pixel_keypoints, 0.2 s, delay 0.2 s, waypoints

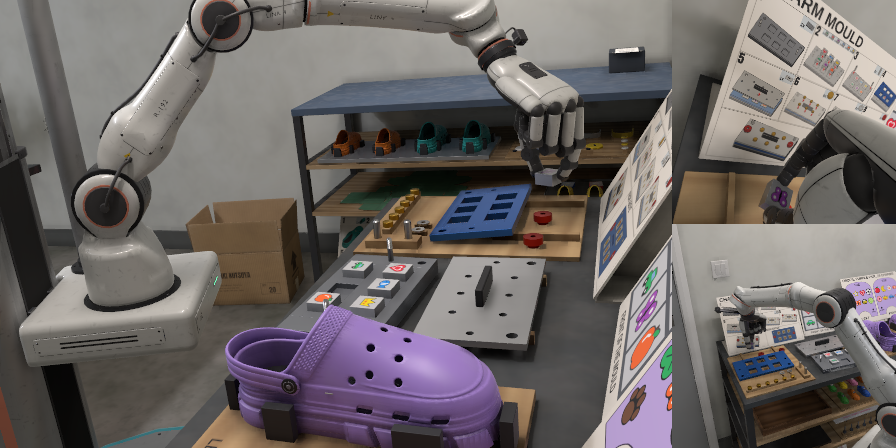R 358 -94 1213, 12 94 32, 64 17 -75, 14, tips 21 41 176, 22 90 178, 9 62 95, -14 58 84, -30 58 76. Base. Camera 1224, -11 -94 -31

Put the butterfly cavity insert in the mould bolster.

R699308487696413485705417491t503523493i504477492m500500496r499501497l500501497 B500500500
